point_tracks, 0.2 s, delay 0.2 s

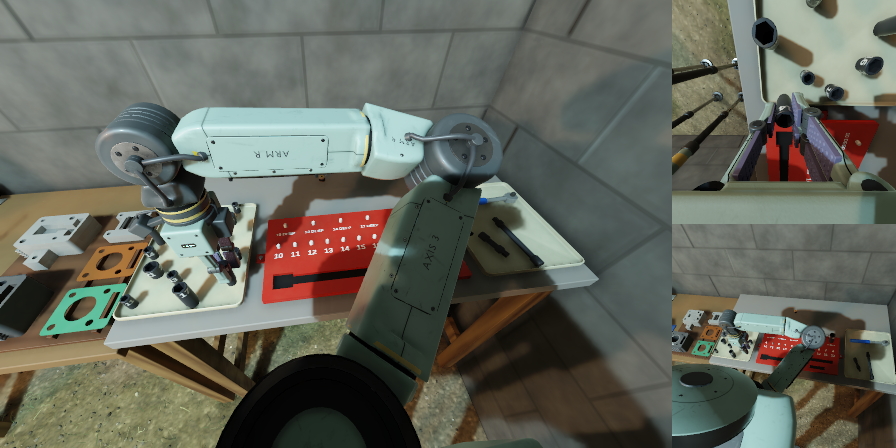R -205 82 441, 0 69 73, -14 -72 68, 19. Base. Camera 460, 0 -69 -73
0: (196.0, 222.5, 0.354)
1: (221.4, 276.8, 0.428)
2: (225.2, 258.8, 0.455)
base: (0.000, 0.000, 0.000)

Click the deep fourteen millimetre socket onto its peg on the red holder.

0: (261.8, 185.1, 0.395)
1: (274.9, 237.1, 0.475)
2: (275.2, 229.2, 0.489)
